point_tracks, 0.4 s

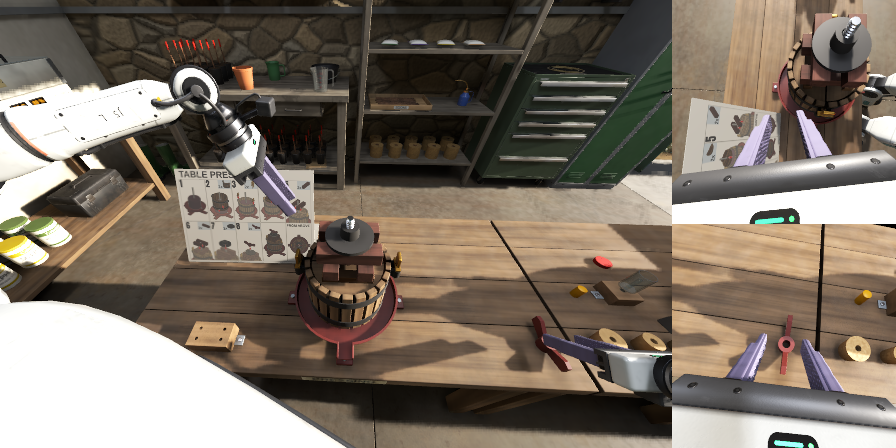R 516 264 502, 2 19 98, 100 3 -3, 59. L -110 -50 520, 41 60 69, 16 69 -70, 43. Base. Camera 616, 0 -72 -70
0: (634.2, 363.6, 0.384)
1: (547.1, 339.9, 0.503)
2: (583.2, 341.5, 0.501)
10: (253.7, 160.6, 0.438)
11: (287.9, 210.5, 0.498)
12: (287.6, 193.5, 0.542)
base: (0.000, 0.000, 0.000)

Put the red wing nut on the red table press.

0: (637.4, 366.1, 0.386)
1: (550.2, 341.8, 0.505)
2: (586.5, 343.9, 0.502)
10: (253.6, 160.7, 0.438)
11: (287.8, 210.6, 0.498)
12: (287.5, 193.6, 0.542)
